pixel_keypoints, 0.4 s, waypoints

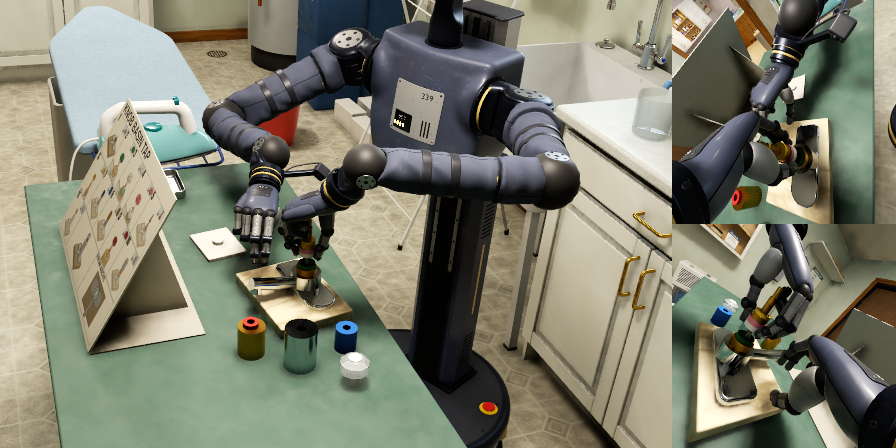R -133 60 1592, -10 100 -1, -5 -1 -100, 39, tips 15 20 124, 24 74 125, 6 74 125, -10 41 66, -21 39 60. L -50 44 1547, -6 87 48, 88 28 -39, 22, tips 15 -27 125, 24 -64 125, 7 -64 125, -10 -43 56, -22 -42 51. Camera 919, 6 -86 -50

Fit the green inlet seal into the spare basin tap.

R432449500428547502423548498t500500500r500500500l500500500 L474448502478542503464536500t501488497i499506498m499506498r500502501l501500500
